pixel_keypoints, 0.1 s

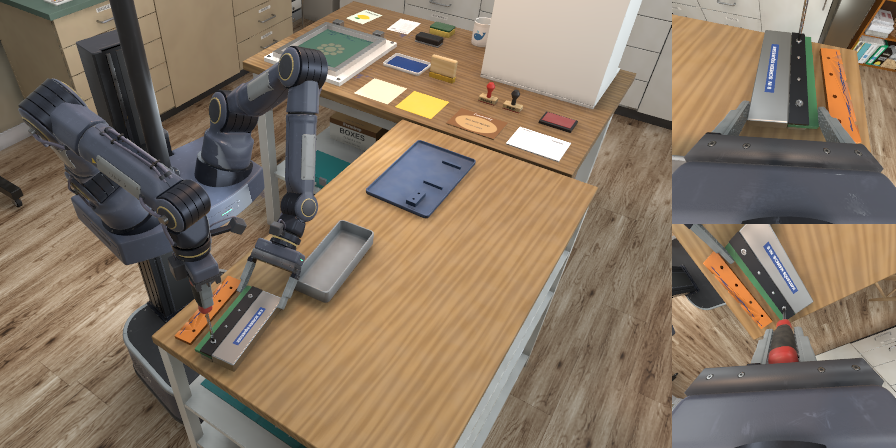R -255 136 1085, -1 75 67, 55 56 -62, 29. L -168 163 1284, -37 91 -17, -90 -30 33, 96. Camera 996, 1 -75 -66

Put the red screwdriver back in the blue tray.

R356534496364596489368606505 L446533500406593499446617501
